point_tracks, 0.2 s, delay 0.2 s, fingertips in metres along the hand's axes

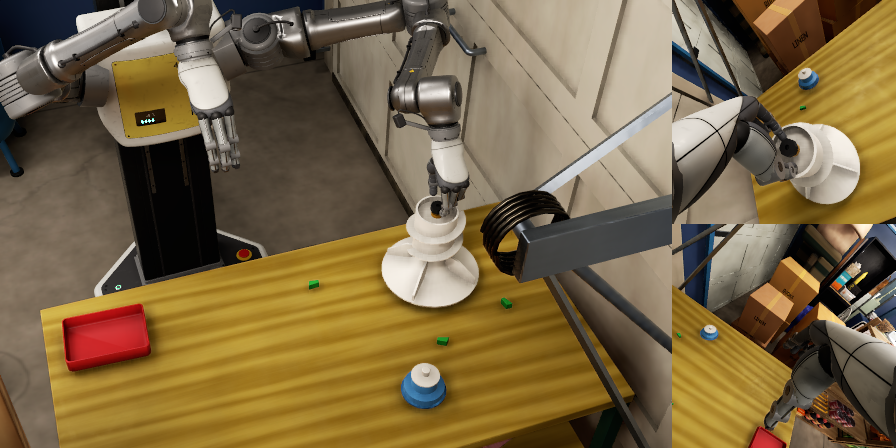R -199 -144 1584, -1 71 71, 35 66 -66, 104, tips 9 -10 133, 25 112 135, 7 113 135, -11 113 131. L 214 -48 1921, -7 58 81, -33 -78 53, 24, tips 14 -22 134, 16 -78 135, 7 -47 76, -11 -43 69. Base. Camera 1544, 1 -71 -70
0: (214.2, 82.8, 1.499)
1: (210.3, 118.4, 1.625)
2: (229.6, 161.7, 1.543)
3 thumb: (0.009, -0.010, 0.133)
4 index: (0.025, 0.112, 0.135)
5 middle: (0.007, 0.113, 0.135)
6 ring: (-0.011, 0.113, 0.131)
10: (446.6, 163.7, 1.824)
11: (433.0, 192.0, 1.933)
12: (441.1, 208.2, 1.909)
13 thumb: (0.014, -0.022, 0.134)
14 index: (0.016, -0.078, 0.135)
15 middle: (0.007, -0.047, 0.076)
16 ring: (-0.011, -0.043, 0.069)
base: (0.000, 0.000, 0.000)

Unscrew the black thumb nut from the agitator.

0: (214.1, 82.1, 1.500)
1: (210.3, 117.8, 1.625)
2: (229.6, 161.0, 1.544)
10: (451.0, 158.0, 1.834)
11: (437.4, 184.3, 1.946)
12: (444.6, 201.0, 1.923)
13 thumb: (0.014, -0.023, 0.134)
15 middle: (0.007, -0.047, 0.080)
16 ring: (-0.011, -0.043, 0.071)
